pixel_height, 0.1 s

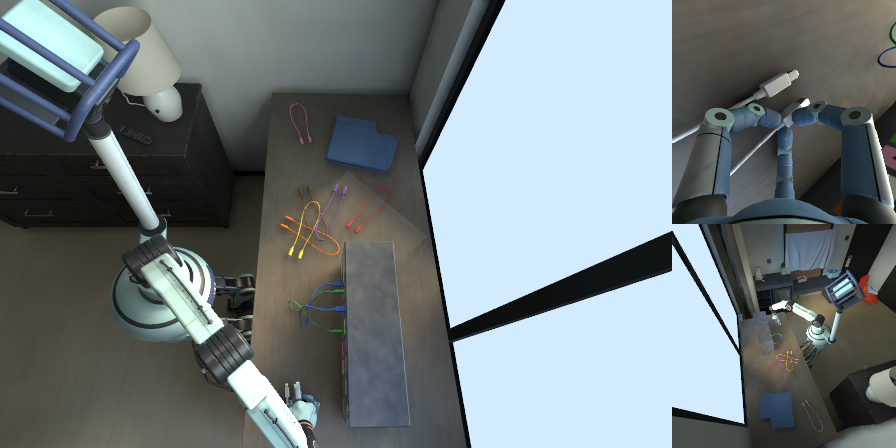R -61 1202 -23, -13 82 56, 76 -28 59, 13, tips 0 -12 132, 16 9 132, -11 7 133. Base. Camera 1208, 4 89 45, 100 -5 0

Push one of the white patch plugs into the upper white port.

R298393002500500500498t500500499i498499500m503497499 B500500500
